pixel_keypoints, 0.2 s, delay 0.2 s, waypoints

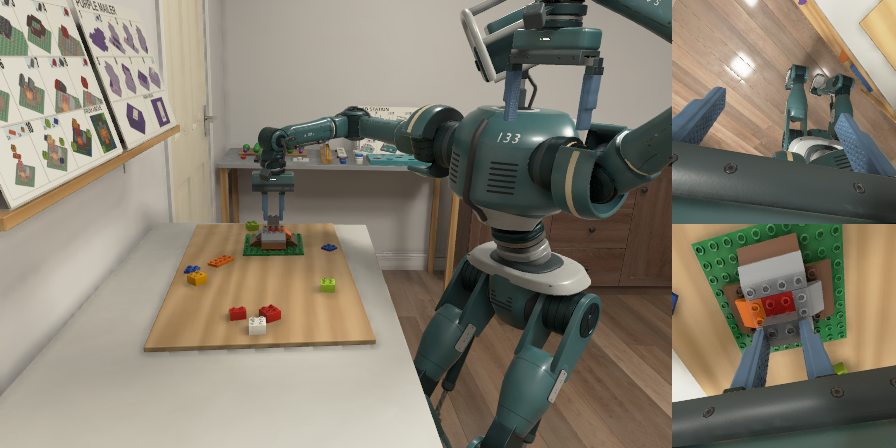R -171 -23 1483, -3 95 30, -99 0 -11, 30. L 304 -156 790, -3 96 29, -58 -25 78, 110. Base. Camera 1310, 3 -96 -29

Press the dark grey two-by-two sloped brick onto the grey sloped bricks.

R437427503444491503431491504 L718209499 B500500500
